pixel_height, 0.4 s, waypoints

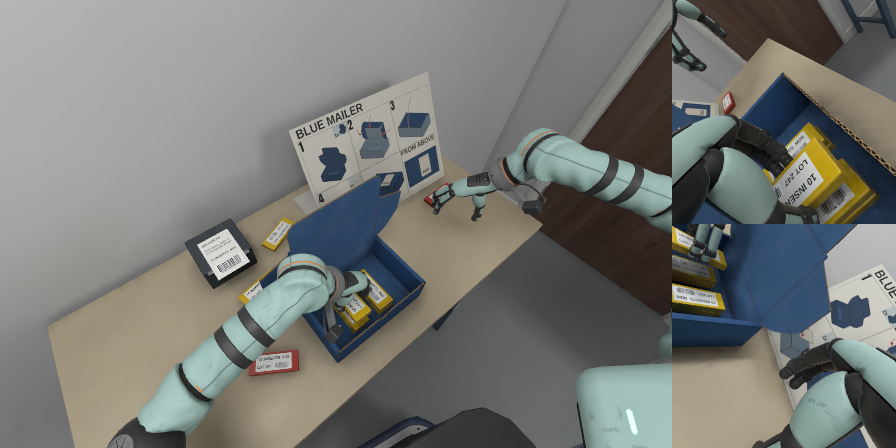R 257 543 433, 0 100 0, -96 0 29, 68, tips 13 -1 105, 18 79 106, 3 79 105. L 31 617 263, 0 100 -1, -79 -1 -62, 35, tips 12 -13 104, 18 -60 105, 4 -60 106. Base. Camera 695, -1 80 60, 100 1 0

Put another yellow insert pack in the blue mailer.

R454212153500500500501i500500500m500500500 L351306045501500500485t500483497i500508498m500509497 B500500500
